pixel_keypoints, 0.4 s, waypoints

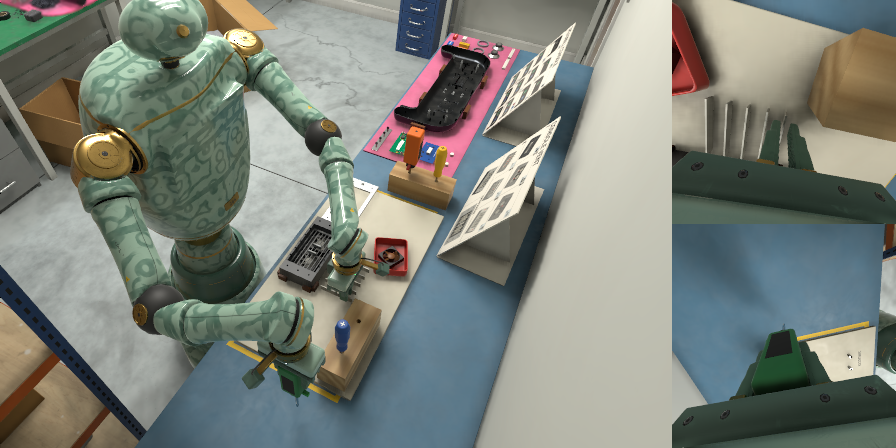R -79 286 900, -1 66 76, -88 -36 30, 42. L 25 174 1198, -1 66 75, -47 66 -58, 12. Base. Camera 1057, 1 -66 -75

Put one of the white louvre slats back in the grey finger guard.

R454679499470732501446714498 L510562505506612505512598505 B500500500
